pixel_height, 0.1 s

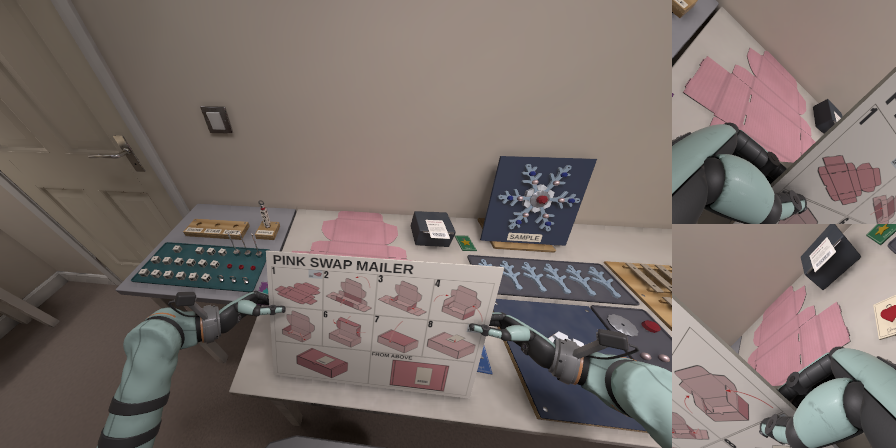R 253 424 191, -99 0 10, 9 49 87, 0, tips 13 32 105, 21 42 105, 4 43 105. L -117 424 230, 99 0 -10, -9 -49 -87, 0, tips 12 -33 104, 18 -42 106, 4 -44 105. Base. Camera 596, -1 66 75, 100 1 0

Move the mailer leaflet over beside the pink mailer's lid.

R472309197500500500500t502522490i495487494m500494496 L278292197500500500500t503477490i498515493m501505497 B500500500
